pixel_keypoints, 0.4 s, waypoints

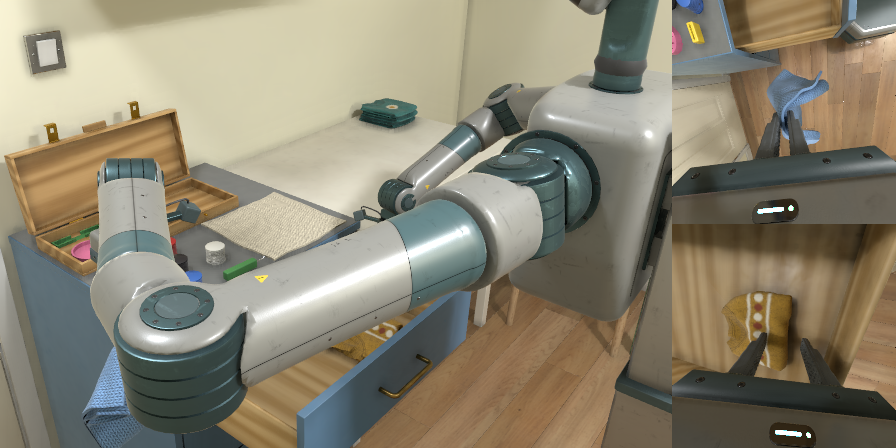R 95 186 1543, -16 95 28, 60 -13 79, 63. L -292 166 968, -15 82 55, 77 45 -46, 13. Base. Camera 1548, 1 -89 -46

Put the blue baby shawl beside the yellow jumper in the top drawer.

R549532493530611493551598496 L298573500306676501294661499 B500500500
